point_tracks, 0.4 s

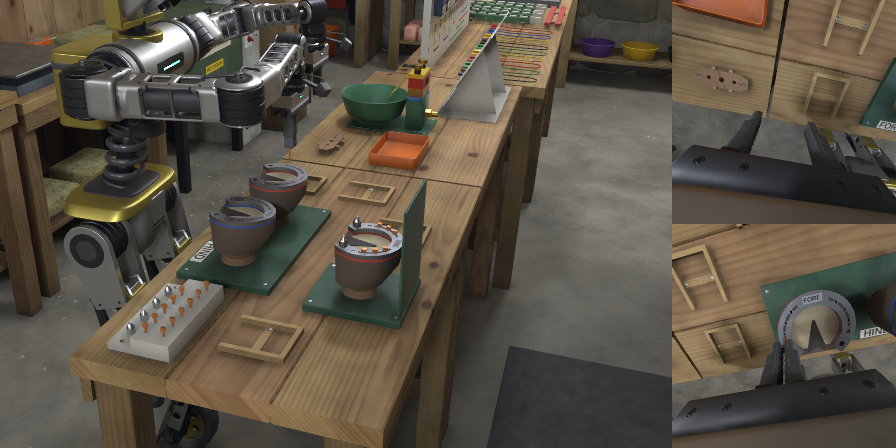R -101 -183 1727, -2 90 44, -31 42 -86, 5. L -61 -331 1991, -2 89 45, -34 42 -85, 60. Base. Camera 1653, 2 -90 -44
0: (289.3, 87.8, 1.674)
1: (291.5, 138.8, 1.737)
2: (287.5, 142.4, 1.716)
10: (311.4, 46.5, 1.937)
11: (305.3, 97.6, 1.957)
12: (316.6, 89.1, 2.025)
base: (0.000, 0.000, 0.000)

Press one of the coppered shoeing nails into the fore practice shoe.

0: (290.2, 90.9, 1.675)
1: (292.0, 142.0, 1.737)
2: (288.7, 145.0, 1.719)
